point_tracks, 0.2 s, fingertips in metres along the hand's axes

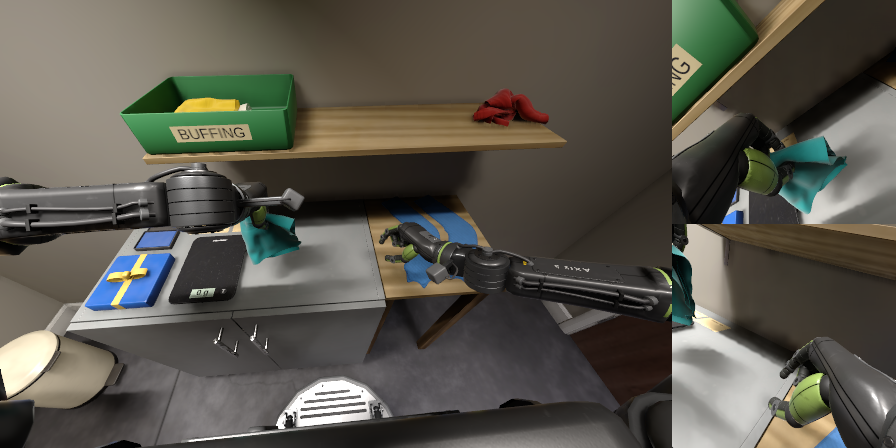R 129 64 573, -51 39 77, -27 -92 29, 16, tips 15 25 124, 15 69 125, 6 43 75, -10 40 66, -21 39 60. L -154 -4 485, -1 56 83, 9 83 -56, 0, tips 16 -40 122, 16 -56 123, 7 -45 63, -10 -43 56, -22 -42 51. Base. Camera 1380, 0 -67 -74
0: (423.2, 230.9, 0.481)
1: (387.6, 254.7, 0.568)
2: (382.9, 241.2, 0.578)
3 thumb: (0.015, 0.025, 0.124)
4 index: (0.015, 0.069, 0.125)
5 middle: (0.006, 0.043, 0.075)
6 ring: (-0.010, 0.040, 0.066)
7 little: (-0.021, 0.039, 0.060)
10: (246.6, 182.0, 0.386)
11: (263.6, 225.2, 0.480)
12: (264.4, 217.6, 0.491)
13 thumb: (0.016, -0.040, 0.122)
14 index: (0.016, -0.056, 0.123)
15 middle: (0.007, -0.045, 0.063)
16 ring: (-0.010, -0.043, 0.056)
17 little: (-0.022, -0.042, 0.051)
base: (0.000, 0.000, 0.000)

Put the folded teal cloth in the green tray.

0: (423.1, 230.9, 0.481)
1: (387.5, 254.7, 0.568)
2: (382.8, 241.2, 0.578)
6 ring: (-0.010, 0.040, 0.065)
10: (229.5, 168.8, 0.365)
11: (250.8, 215.0, 0.461)
12: (251.9, 207.1, 0.472)
13 thumb: (0.016, -0.043, 0.121)
14 index: (0.016, -0.053, 0.122)
15 middle: (0.006, -0.044, 0.063)
17 little: (-0.021, -0.041, 0.051)
